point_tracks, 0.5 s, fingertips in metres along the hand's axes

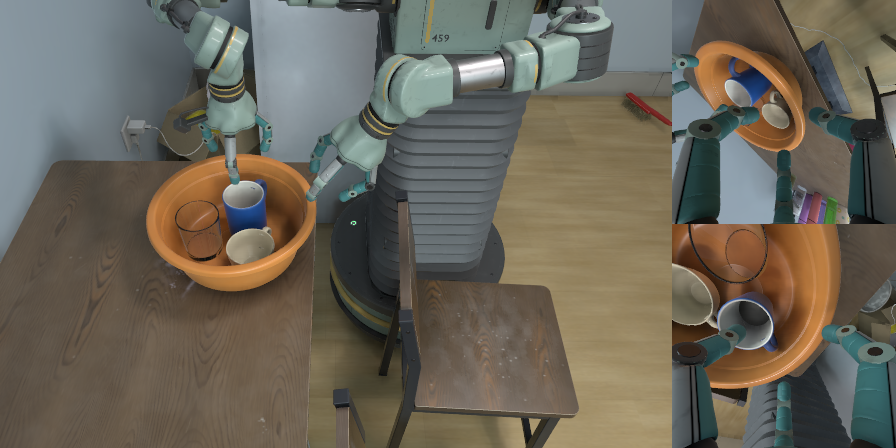R -187 -129 1084, -3 63 78, -3 -78 63, 95, tips 0 -56 147, 48 28 147, -48 28 147. L -19 -67 989, -52 57 63, 85 39 35, 64, tips 0 40 146, 35 -20 147, -35 -20 146. Camera 1603, 1 -69 -73
0: (228.8, 105.0, 0.990)
1: (233.7, 177.1, 1.048)
2: (238.7, 134.1, 1.120)
3 thumb: (0.000, -0.056, 0.147)
4 index: (0.048, 0.028, 0.147)
5 middle: (-0.048, 0.028, 0.147)
10: (362.1, 137.8, 0.913)
11: (344.4, 193.8, 1.004)
12: (302.4, 173.8, 0.974)
13 thumb: (0.000, 0.040, 0.146)
14 index: (0.035, -0.020, 0.147)
15 middle: (-0.035, -0.020, 0.146)

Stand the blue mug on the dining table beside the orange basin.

0: (235.9, 117.5, 0.987)
1: (230.2, 193.3, 1.016)
2: (250.1, 159.7, 1.106)
5 middle: (-0.049, 0.028, 0.147)
10: (375.2, 128.9, 0.885)
11: (355.8, 187.2, 0.976)
12: (313.1, 166.4, 0.947)
14 index: (0.036, -0.020, 0.146)
